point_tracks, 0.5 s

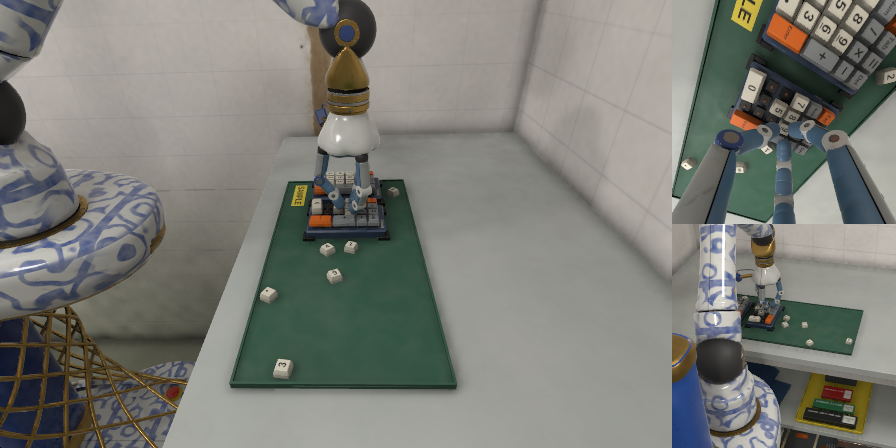R 22 -38 638, 3 85 53, 100 0 -5, 13, tips 0 -14 147, 12 7 147, -13 7 147. Base. Camera 372, -3 -84 -54
0: (347.7, 128.2, 0.574)
1: (338.5, 199.9, 0.639)
2: (358.4, 199.9, 0.637)
3: (0.000, -0.014, 0.147)
4: (0.012, 0.007, 0.147)
5: (-0.013, 0.007, 0.147)
base: (0.000, 0.000, 0.000)

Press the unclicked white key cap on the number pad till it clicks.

0: (347.9, 129.6, 0.575)
1: (342.6, 201.0, 0.639)
2: (354.8, 201.0, 0.638)
3: (0.000, -0.004, 0.147)
4: (0.003, 0.002, 0.146)
5: (-0.003, 0.002, 0.147)
